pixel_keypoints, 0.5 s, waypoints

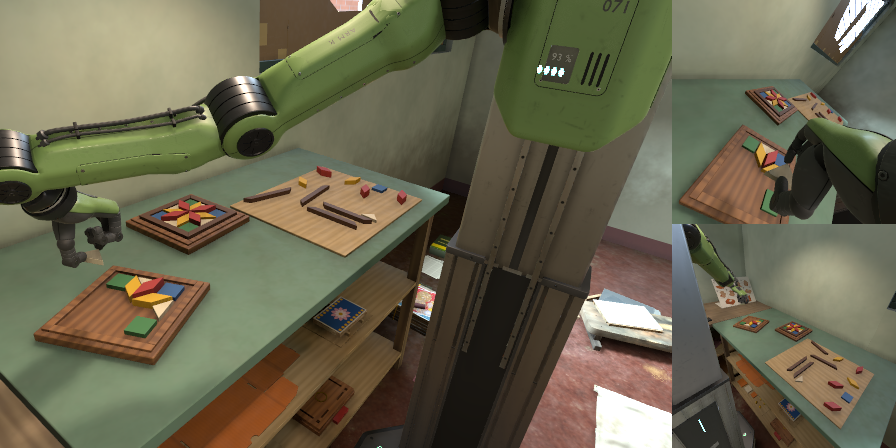R -386 51 691, -9 86 50, 25 -46 85, 12, tips 18 27 107, 17 65 109, 6 44 69, -10 41 61. Base. Camera 572, 9 -88 -47

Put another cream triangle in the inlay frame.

R254526565262623564274608556t500501500i501496497m500500499r500500499 B500500500
